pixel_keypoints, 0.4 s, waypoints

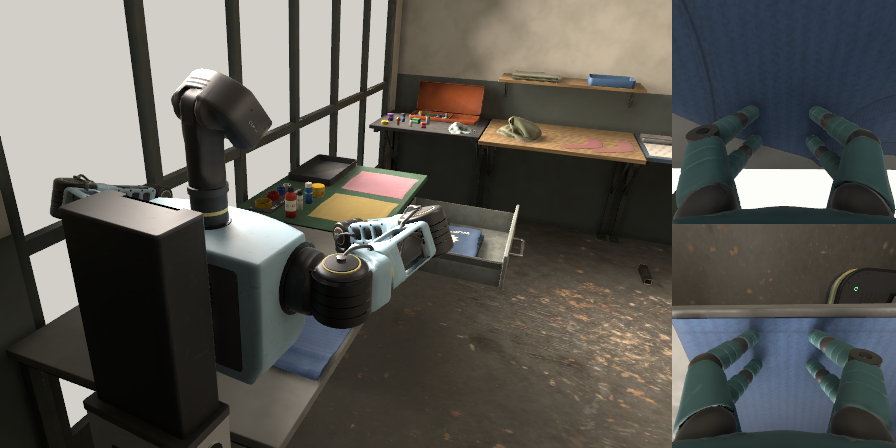R 29 224 1364, -3 92 40, -38 36 -85, 50, tips 18 -33 131, 19 33 131, -19 33 131, -19 -33 131. L -520 122 1564, -3 92 40, -38 36 -85, 51, tips 18 34 131, 19 -33 131, -19 -33 131, -19 33 131. Base. Camera 1512, 3 -91 -40

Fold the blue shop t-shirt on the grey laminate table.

R512567501515616503504638498t500500500i500500500m500500500r500500500 L325507501320568498338552503t500500500i500501500m500500500r500501501 B500500500
